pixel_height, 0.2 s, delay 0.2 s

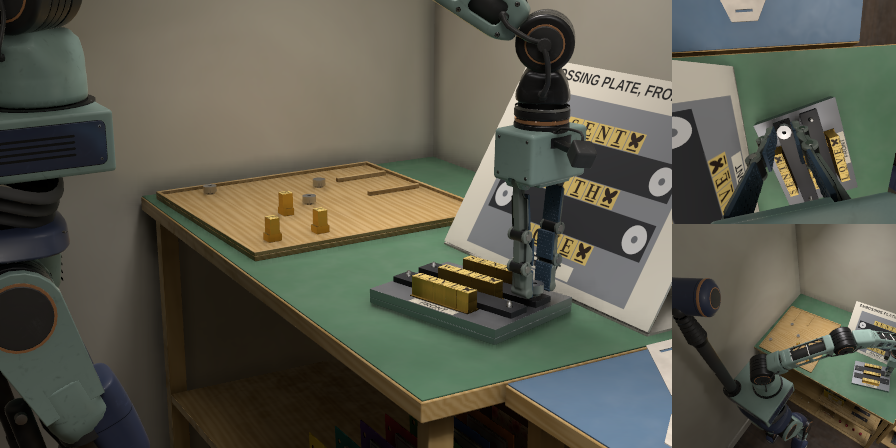R 231 442 1270, -1 100 0, -78 -1 -63, 28. Base. Camera 498, 0 28 96, 100 2 0

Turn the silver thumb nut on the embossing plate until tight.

R533275056500487499500 B500500500
